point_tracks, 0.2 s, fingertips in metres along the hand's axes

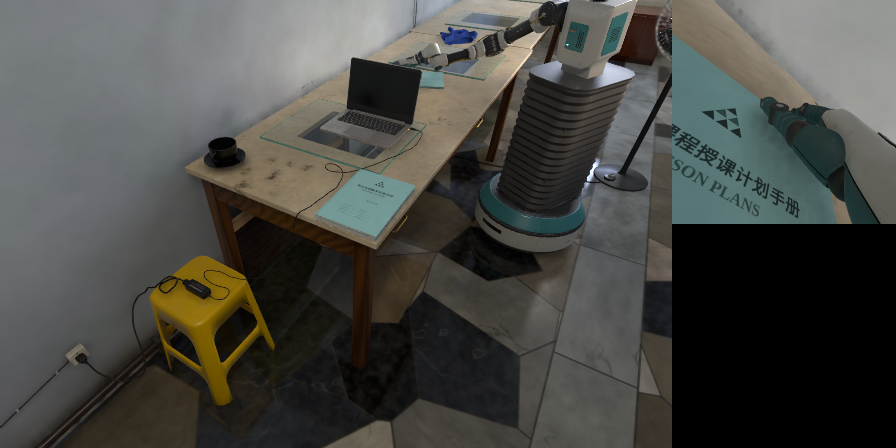R 338 -802 2204, -36 67 64, -92 -38 -12, 17, tips 69 88 87, 30 116 117, 6 124 124, -19 116 119, -43 99 102. Base. Camera 1579, -2 -76 -65
0: (406.9, 56.7, 2.127)
1: (399.5, 78.7, 2.206)
2: (393.4, 75.8, 2.202)
3 thumb: (0.069, 0.088, 0.087)
4 index: (0.030, 0.116, 0.117)
5 middle: (0.006, 0.124, 0.124)
6 ring: (-0.019, 0.116, 0.119)
7 little: (-0.043, 0.099, 0.102)
base: (0.000, 0.000, 0.000)

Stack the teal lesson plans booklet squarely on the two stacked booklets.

0: (406.9, 56.9, 2.127)
1: (399.4, 78.8, 2.207)
2: (393.7, 76.1, 2.203)
4 index: (0.030, 0.115, 0.118)
5 middle: (0.006, 0.121, 0.126)
7 little: (-0.043, 0.099, 0.103)
